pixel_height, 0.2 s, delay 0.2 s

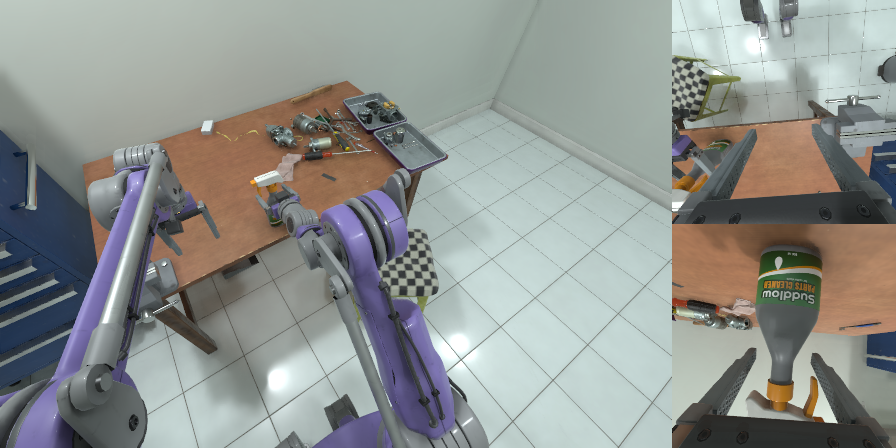R -209 679 649, -51 34 79, -84 0 -54, 80. L -334 575 387, 0 100 0, -84 0 -54, 80. Camera 817, 0 79 61, 100 0 0

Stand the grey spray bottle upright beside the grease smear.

R271192137500500500460 L196241242
